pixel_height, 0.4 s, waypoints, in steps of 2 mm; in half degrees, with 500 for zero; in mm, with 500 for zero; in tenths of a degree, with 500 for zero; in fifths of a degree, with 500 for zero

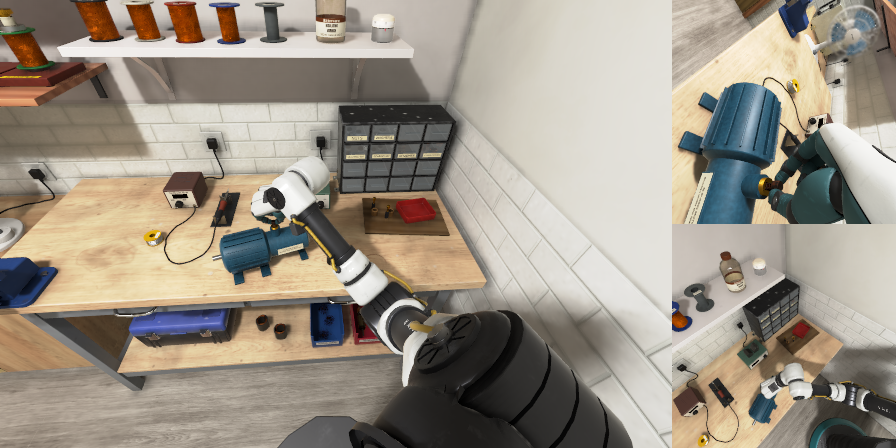R -155 502 546, 0 91 42, -100 0 -1, 0, tips 16 37 124, 16 58 125, 7 43 71, -10 40 63, -21 39 57. Base. Head -46 42. Camera 1465, 1 68 73, 100 -2 0

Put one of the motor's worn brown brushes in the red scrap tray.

R271211496500500500501t501512496i502489496m500500496r500500496l500501497
